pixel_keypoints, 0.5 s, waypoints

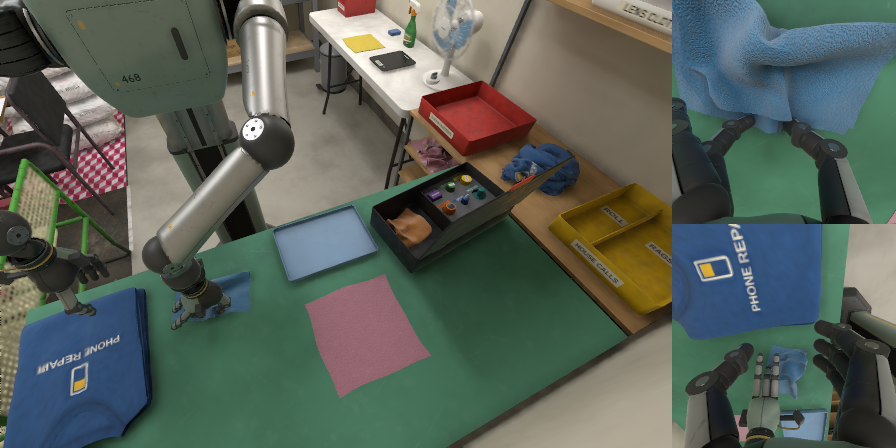R -552 153 683, 0 59 80, -36 -75 56, 70, tips 0 -45 145, 23 42 147, 0 43 147, -23 43 147. L -325 235 821, -1 59 81, 97 -19 14, 31, tips 0 7 146, 23 -102 129, 0 -41 147, -23 -101 130. Base. Camera 820, 0 -59 -81

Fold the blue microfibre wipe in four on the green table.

R216562500254629497258573502t500500500m500501500r500501500 L364600502383626499376629505t500486494i500507506m500521497r500507506 B500500500
